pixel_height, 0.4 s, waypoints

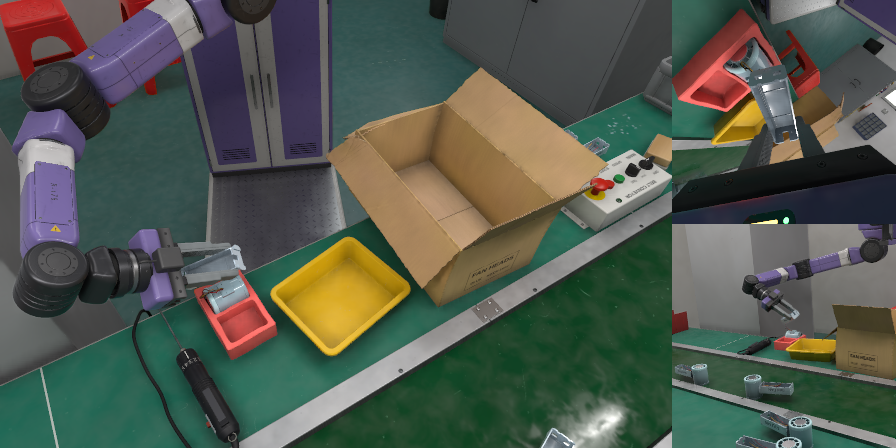R -182 649 485, 68 53 51, -33 -40 86, 35. Camera 802, 0 75 66, 100 0 0

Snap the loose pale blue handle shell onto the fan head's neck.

R213261154543530524480
